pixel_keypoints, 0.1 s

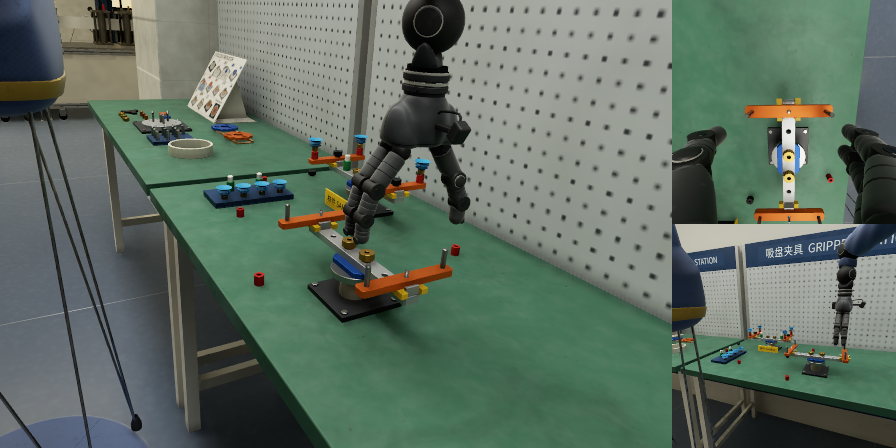R 105 -8 717, -6 92 38, -90 12 -43, 150, tips 0 -88 176, 15 85 178, -15 85 178. Base. Camera 446, 6 -92 -38

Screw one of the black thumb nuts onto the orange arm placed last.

R570357577607469549513474594t500501500i500488500m500488500
